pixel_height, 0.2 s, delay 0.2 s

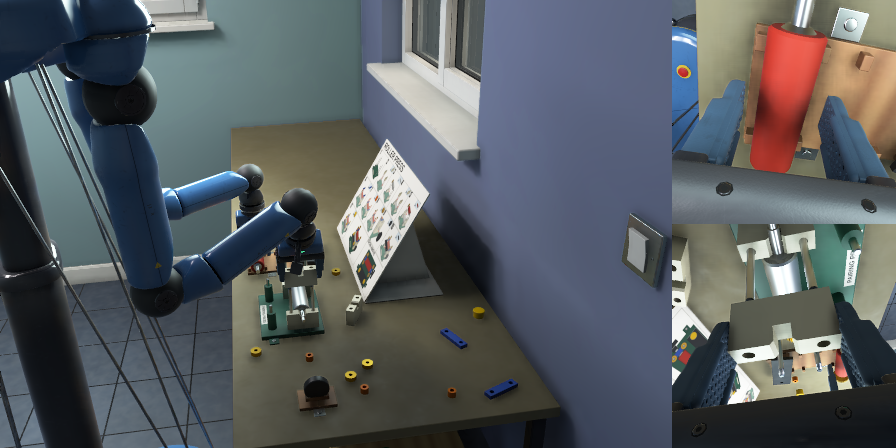R -105 709 1282, -6 91 42, -99 0 -15, 74. L -253 824 1622, 0 100 1, 99 0 15, 57. Base. Camera 868, -1 42 91, 100 3 0

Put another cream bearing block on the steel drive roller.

R299274152500500500491 L255250043 B500500500
